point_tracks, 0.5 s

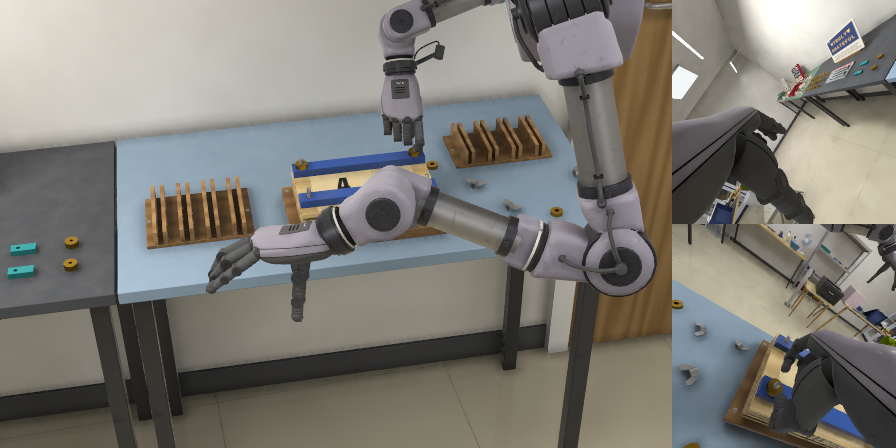R 149 -155 2156, 7 80 60, 3 60 -80, 17, tips 15 24 108, 23 69 110, 5 44 71, -11 41 63, -27 38 57. L -105 97 1492, -38 85 35, 91 40 1, 96, tips 15 12 123, 26 -105 124, 5 -106 125, -16 -106 122, -40 -102 103. Base. Camera 1264, -3 -81 -59
0: (409.6, 90.0, 2.084)
1: (410.5, 138.4, 2.171)
2: (412.0, 148.8, 2.141)
3: (0.015, 0.024, 0.108)
4: (0.023, 0.069, 0.110)
5: (0.005, 0.044, 0.071)
6: (-0.011, 0.041, 0.063)
7: (-0.027, 0.038, 0.057)
10: (289.7, 218.8, 1.450)
11: (296.4, 312.2, 1.493)
12: (217.6, 277.6, 1.491)
13: (0.015, 0.012, 0.123)
14: (0.026, -0.105, 0.124)
15: (0.005, -0.106, 0.125)
16: (-0.016, -0.106, 0.122)
17: (-0.040, -0.102, 0.103)
base: (0.000, 0.000, 0.000)

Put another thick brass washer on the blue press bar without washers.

0: (403.4, 79.1, 2.140)
1: (414.9, 121.6, 2.231)
2: (418.2, 132.4, 2.203)
5: (0.005, 0.044, 0.074)
6: (-0.011, 0.040, 0.066)
7: (-0.027, 0.038, 0.059)
10: (289.5, 218.6, 1.450)
11: (296.1, 312.0, 1.493)
12: (217.4, 277.4, 1.491)
